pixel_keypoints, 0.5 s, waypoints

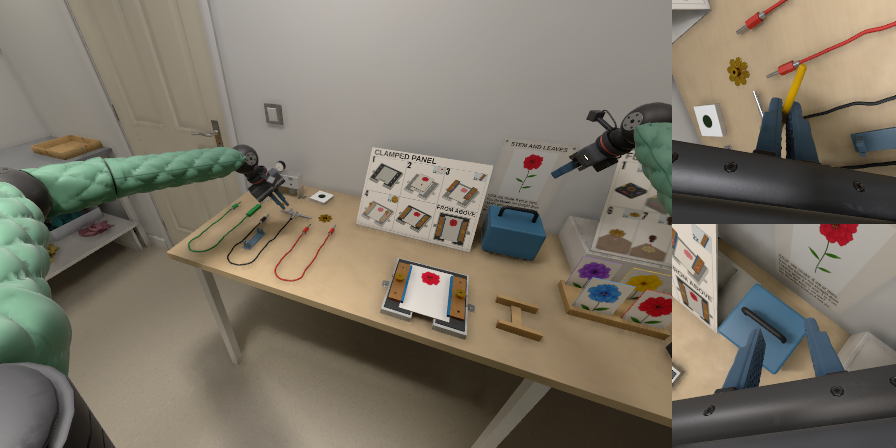R 648 -152 812, -14 30 94, 89 -38 26, 40. L -183 -69 998, 47 61 63, -74 66 -9, 6. Base. Head 25 35. Camera 659, 0 -81 -58

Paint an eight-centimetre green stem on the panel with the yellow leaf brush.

R768384500 L449441529475457533475450534 B500500500
